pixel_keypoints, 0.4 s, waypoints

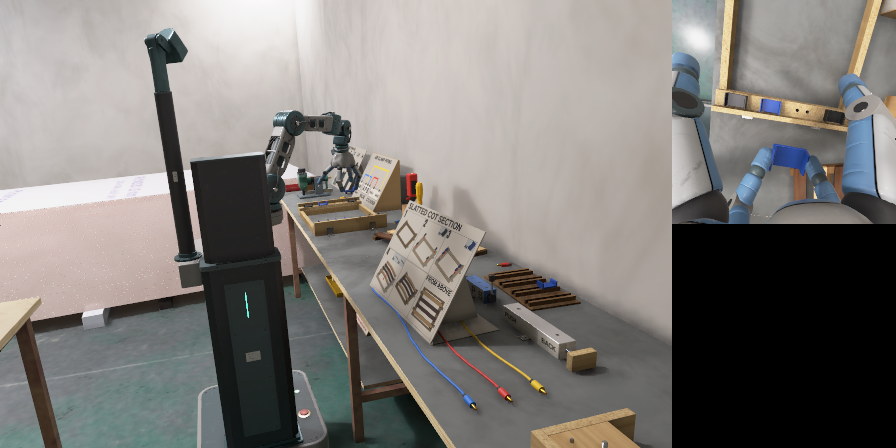R 38 -170 2170, 7 91 40, 94 8 -34, 150, tips 0 -118 142, 93 0 158, 0 51 158, -32 0 158. Base. Camera 597, -7 -97 -25

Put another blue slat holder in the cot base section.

R515431527501466525533469528t500500501i500500500m500481496r514500495 B500500500
